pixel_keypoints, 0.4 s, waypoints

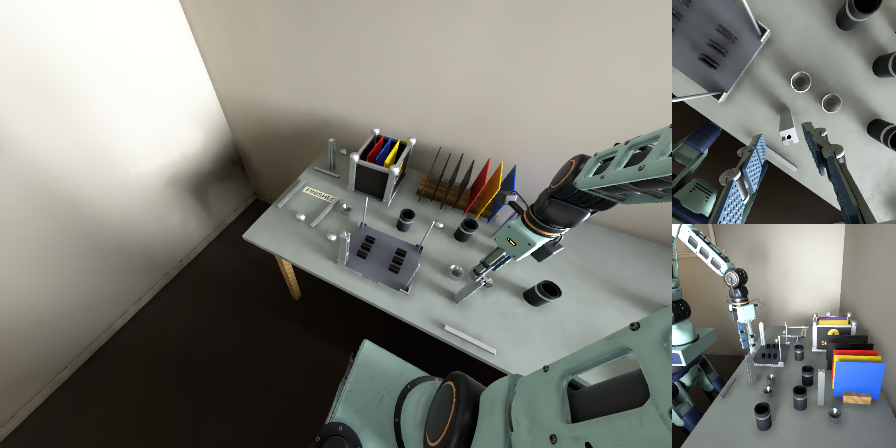R 370 109 551, 0 60 80, 90 -34 26, 52. Base. Head 28 52. Camera 698, 0 -62 -79

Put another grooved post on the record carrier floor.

R687530493645579492665560495 B500500500
